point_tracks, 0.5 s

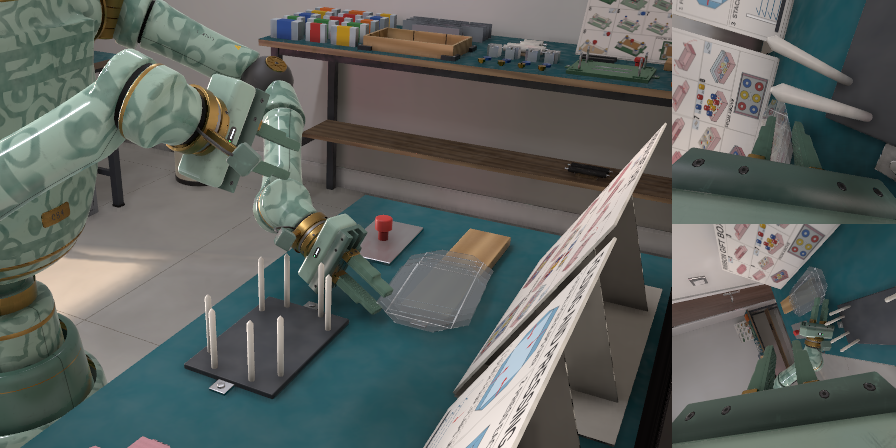R -61 -76 899, 59 20 78, -35 94 3, 24. L 59 104 1115, 68 63 -38, -42 76 50, 24. Base. Camera 583, 2 -91 -41
0: (206.1, 125.6, 0.805)
1: (288.1, 138.5, 0.898)
2: (274.7, 174.5, 0.900)
10: (319.9, 242.3, 1.161)
11: (369.8, 307.0, 1.126)
12: (383.6, 285.1, 1.104)
base: (0.000, 0.000, 0.000)

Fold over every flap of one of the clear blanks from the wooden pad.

10: (319.6, 242.5, 1.160)
11: (373.4, 301.0, 1.119)
12: (379.6, 291.0, 1.109)
